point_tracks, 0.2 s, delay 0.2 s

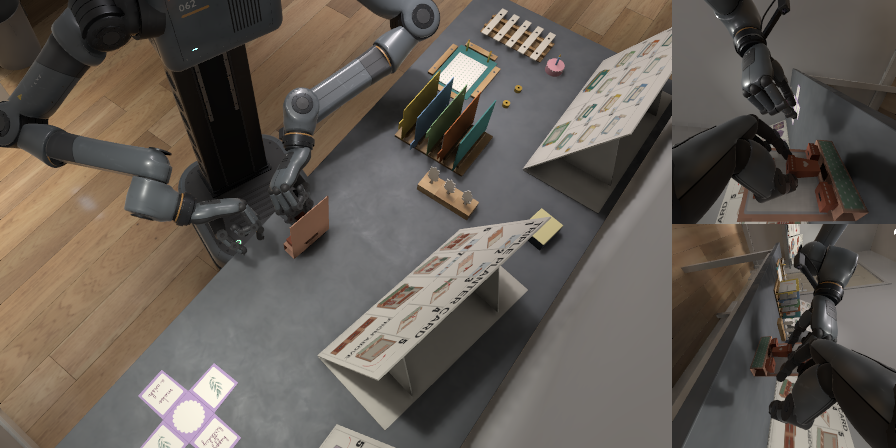R -175 35 1242, 54 76 36, 80 -60 9, 15, tips 17 24 124, 25 68 125, 6 44 75, -13 41 66. L -71 -17 1258, 41 86 30, 66 -50 56, 10, tips 17 -28 124, 25 -64 125, 6 -44 67, -13 -41 60. Camera 1195, 0 -47 -88
0: (213.7, 194.4, 1.199)
1: (242.4, 245.6, 1.241)
2: (256.4, 235.2, 1.244)
3: (0.017, 0.024, 0.124)
4: (0.025, 0.068, 0.125)
5: (0.006, 0.044, 0.075)
6: (-0.013, 0.041, 0.066)
10: (275.0, 163.1, 1.223)
11: (305.4, 211.3, 1.267)
12: (295.5, 218.4, 1.250)
13: (0.017, -0.028, 0.124)
14: (0.025, -0.064, 0.125)
15: (0.006, -0.044, 0.067)
16: (-0.013, -0.041, 0.060)

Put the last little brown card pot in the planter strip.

0: (213.8, 194.6, 1.199)
1: (242.5, 245.7, 1.241)
2: (256.5, 235.3, 1.244)
10: (275.8, 164.0, 1.224)
11: (304.6, 213.3, 1.265)
12: (298.0, 218.1, 1.253)
13: (0.018, -0.033, 0.123)
14: (0.025, -0.059, 0.124)
